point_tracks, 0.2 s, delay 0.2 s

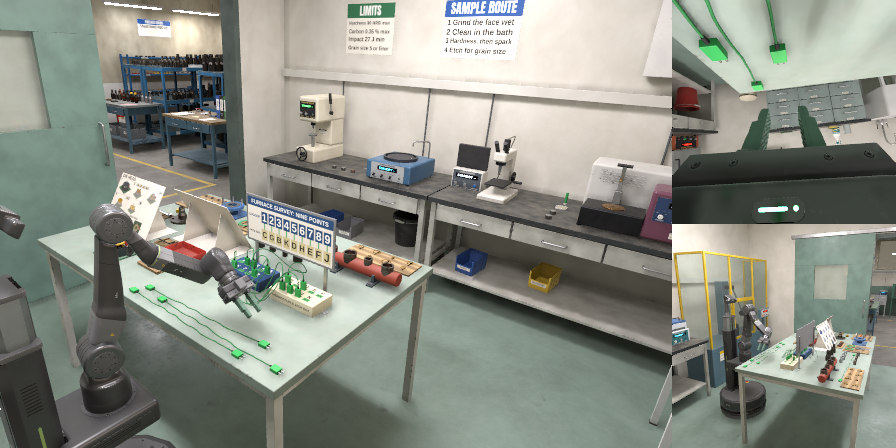R -281 296 1487, 63 75 -19, 60 -31 74, 34. Base. Camera 948, 4 -93 -36
0: (231.4, 282.8, 1.510)
1: (246.2, 314.0, 1.467)
2: (257.9, 306.7, 1.507)
base: (0.000, 0.000, 0.000)

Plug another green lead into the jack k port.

0: (232.2, 301.7, 1.534)
1: (247.9, 331.9, 1.488)
2: (258.9, 324.5, 1.530)
